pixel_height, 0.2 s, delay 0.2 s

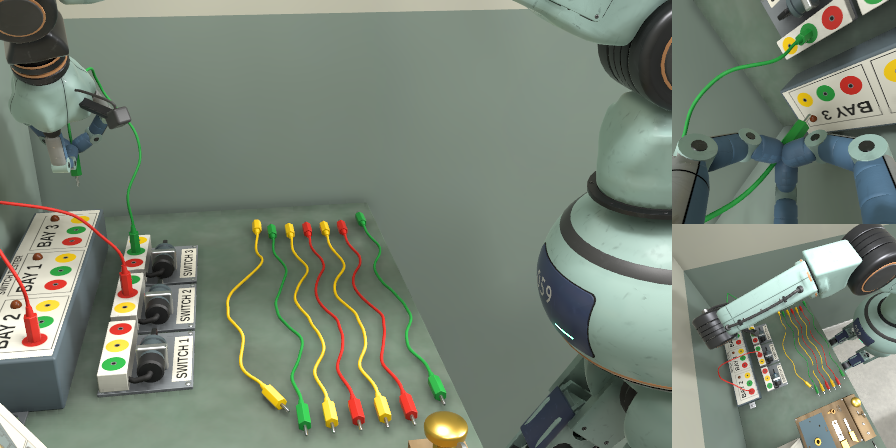R -323 313 882, -7 84 54, -82 26 -51, 1, tips 0 -9 133, 6 3 130, -8 6 133. Base. Camera 483, 0 42 91, 100 0 0

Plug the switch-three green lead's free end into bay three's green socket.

R079190116504501502499t500506496i496497498m509493493 B500500500
